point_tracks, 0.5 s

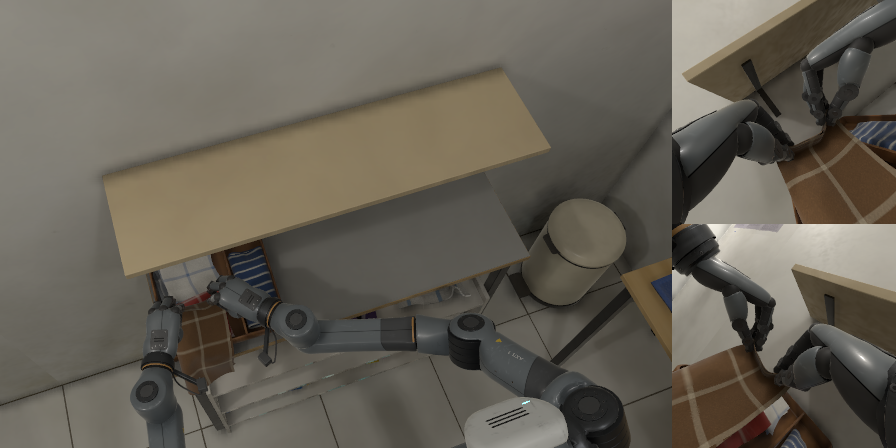R -264 165 1458, -60 6 79, -63 -64 -43, 0, tips 15 39 125, 24 50 125, 6 52 126, -13 48 121. L -342 188 1444, -3 -24 97, 2 97 24, 0, tips 16 -39 125, 24 -53 126, 6 -55 127, -13 -48 121. Base. Camera 1501, 3 -48 -88
0: (240.9, 300.1, 1.363)
1: (217.1, 301.3, 1.462)
2: (210.5, 295.9, 1.454)
3: (0.015, 0.039, 0.125)
4: (0.024, 0.050, 0.125)
5: (0.006, 0.052, 0.126)
6: (-0.013, 0.048, 0.121)
10: (164.8, 332.0, 1.328)
11: (177.1, 314.5, 1.447)
12: (176.3, 305.7, 1.442)
13: (0.016, -0.039, 0.125)
14: (0.024, -0.053, 0.126)
15: (0.006, -0.055, 0.127)
16: (-0.013, -0.048, 0.121)
base: (0.000, 0.000, 0.000)

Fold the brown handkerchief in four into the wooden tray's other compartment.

0: (239.2, 290.7, 1.370)
1: (215.0, 292.4, 1.469)
2: (208.5, 287.0, 1.460)
3: (0.019, 0.064, 0.115)
4: (0.023, 0.037, 0.119)
5: (0.006, 0.045, 0.122)
10: (162.9, 322.9, 1.335)
11: (175.4, 305.5, 1.453)
12: (174.7, 296.9, 1.449)
13: (0.019, -0.066, 0.115)
14: (0.023, -0.037, 0.120)
15: (0.006, -0.045, 0.122)
